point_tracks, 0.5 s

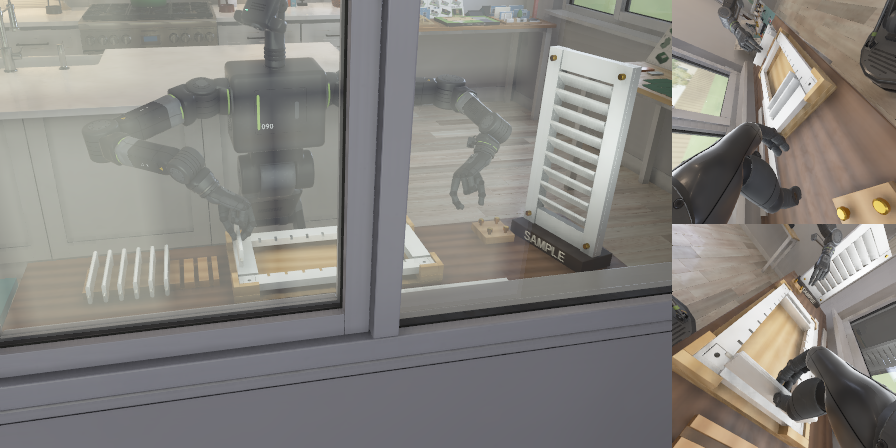R -250 28 1649, 8 96 27, 97 -13 18, 5, tips 15 38 124, 23 58 126, 6 58 125, -10 42 56, -22 42 51. L 375 -59 1802, 15 99 6, 92 -16 35, 53, tips 15 -13 124, 24 -81 126, 6 -81 125, -10 -40 66, -22 -39 59. Base. Camera 1653, 1 -89 -45
0: (231.5, 188.1, 1.617)
1: (232.1, 234.6, 1.646)
2: (241.9, 233.3, 1.651)
3: (0.015, 0.038, 0.124)
4: (0.023, 0.058, 0.126)
5: (0.006, 0.058, 0.125)
6: (-0.010, 0.042, 0.056)
7: (-0.022, 0.042, 0.051)
10: (463.3, 159.0, 1.795)
11: (480.3, 199.8, 1.815)
12: (458.1, 203.7, 1.789)
13: (0.015, -0.013, 0.124)
14: (0.024, -0.081, 0.126)
15: (0.006, -0.081, 0.125)
16: (-0.010, -0.040, 0.066)
17: (-0.022, -0.039, 0.059)
base: (0.000, 0.000, 0.000)

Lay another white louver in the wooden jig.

0: (278.7, 185.1, 1.639)
1: (281.4, 230.7, 1.670)
2: (289.0, 229.4, 1.674)
3: (0.017, 0.054, 0.118)
4: (0.022, 0.050, 0.123)
5: (0.006, 0.050, 0.121)
6: (-0.010, 0.043, 0.056)
7: (-0.021, 0.041, 0.051)
10: (463.5, 159.1, 1.795)
11: (480.5, 199.8, 1.815)
12: (458.2, 203.8, 1.789)
14: (0.024, -0.080, 0.125)
15: (0.006, -0.081, 0.126)
16: (-0.010, -0.039, 0.066)
17: (-0.021, -0.039, 0.059)
